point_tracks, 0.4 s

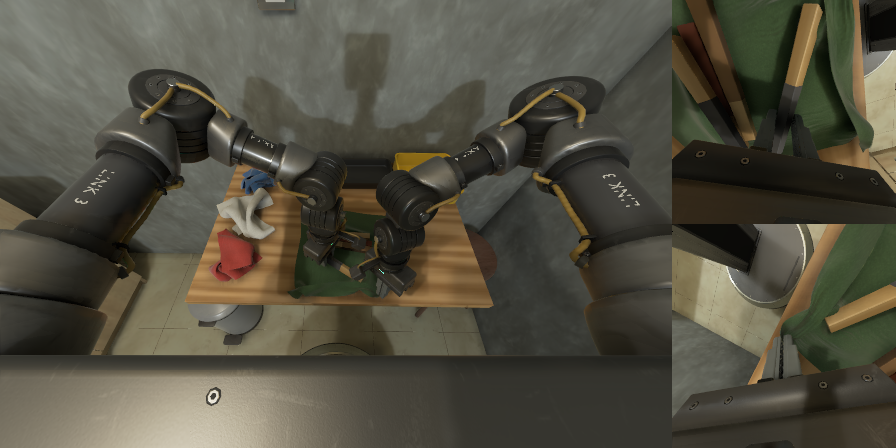R 117 170 577, -1 73 68, -63 -53 57, 2. L -26 93 632, 0 57 82, -57 68 -47, 22. Base. Head 0 55. Camera 602, 0 -57 -82
0: (389.4, 261.0, 0.495)
1: (384.7, 293.4, 0.571)
2: (378.2, 287.3, 0.583)
10: (323.8, 233.4, 0.534)
11: (321.1, 262.3, 0.623)
12: (330.1, 251.0, 0.642)
base: (0.000, 0.000, 0.000)
head: (0.001, 0.961)

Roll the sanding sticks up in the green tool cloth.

0: (389.5, 261.1, 0.494)
1: (384.6, 293.3, 0.571)
2: (378.7, 287.7, 0.582)
10: (319.0, 225.5, 0.519)
11: (318.5, 254.2, 0.611)
12: (324.6, 246.7, 0.625)
